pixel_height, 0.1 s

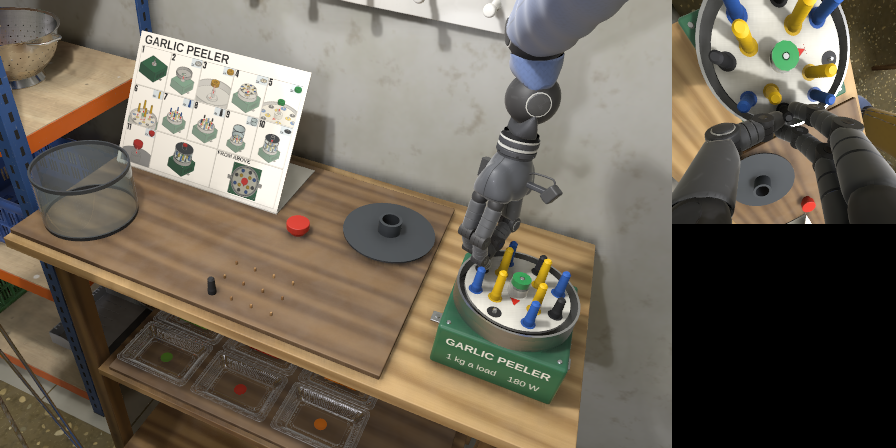R 289 601 693, -7 98 -18, -77 -17 -61, 0, tips 0 -10 174, 15 14 177, -15 -3 173. Camera 752, 4 63 78, 100 -7 0

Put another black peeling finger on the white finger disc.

R480258137500500500500t500535476i500465482m500481488
